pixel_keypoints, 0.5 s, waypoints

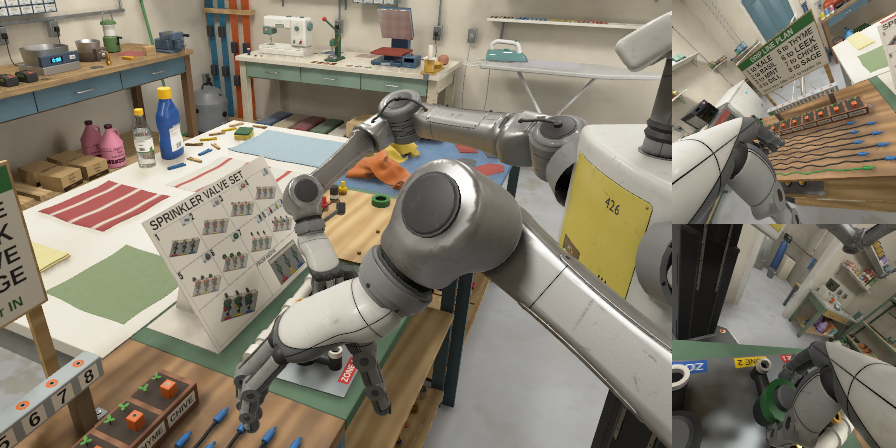R -17 164 1133, -1 89 46, 37 43 -83, 62, tips 12 11 134, 26 89 136, 7 89 136, -11 47 61. L -17 170 518, 0 89 46, 100 -1 3, 104, tips 9 10 133, 25 -112 135, 7 -113 135, -11 -113 131. Base. Camera 1567, 1 -89 -46

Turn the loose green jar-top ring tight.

R490540499471610475511617523t500500500i499501500m500502500r500497509 L481608499545757499419762499 B500501500
